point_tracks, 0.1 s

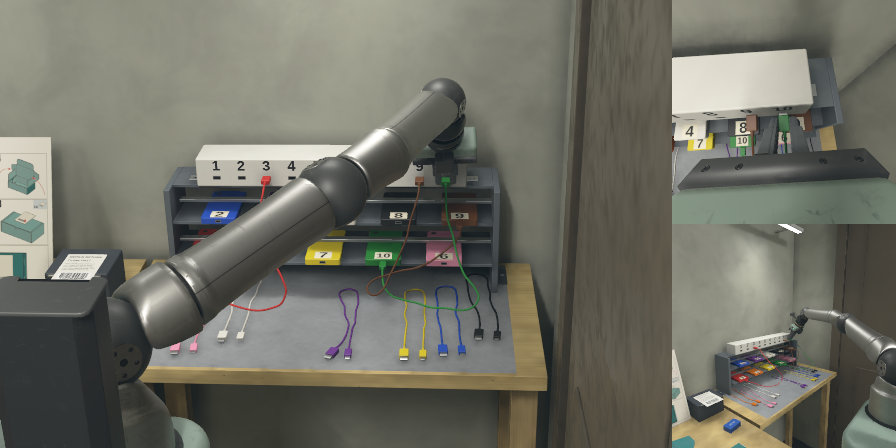R 197 -85 2017, 11 51 85, 99 -3 -11, 15. Camera 978, -3 -91 -40
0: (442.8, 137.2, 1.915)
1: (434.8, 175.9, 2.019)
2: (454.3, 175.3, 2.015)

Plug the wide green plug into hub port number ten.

0: (442.8, 136.9, 1.918)
1: (437.0, 174.6, 2.022)
2: (452.8, 174.0, 2.019)
